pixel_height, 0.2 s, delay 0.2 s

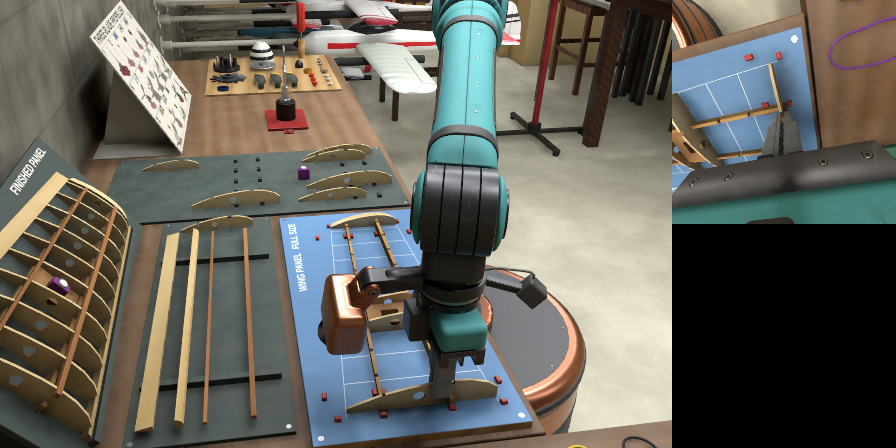R 119 508 538, 0 100 0, 15 0 -99, 2. Camera 538, 0 49 87, 100 0 0

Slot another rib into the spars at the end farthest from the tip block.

R439383030500500500515
